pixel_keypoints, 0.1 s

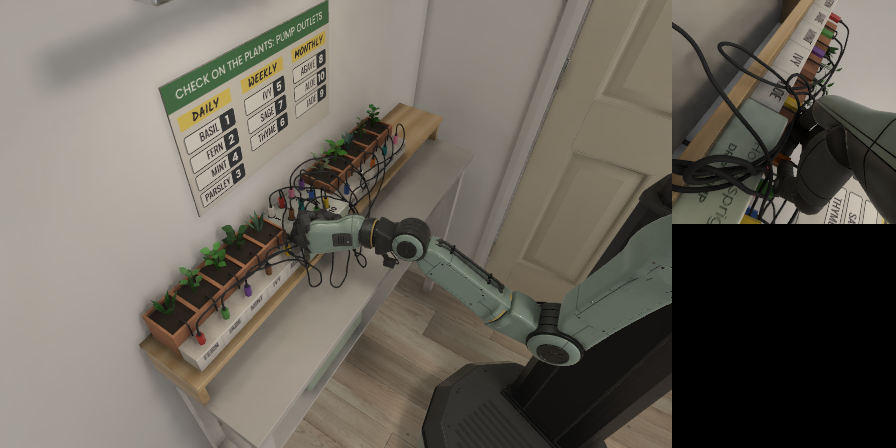R -73 -14 1003, -53 -46 71, -84 38 -39, 0, tips 20 42 129, 24 67 133, 8 54 76, -14 52 67. Base. Camera 884, 0 -70 -72

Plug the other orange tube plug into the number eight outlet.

R495532508472491508464496509t505520489i505479486m500500500r500500500 B500500500
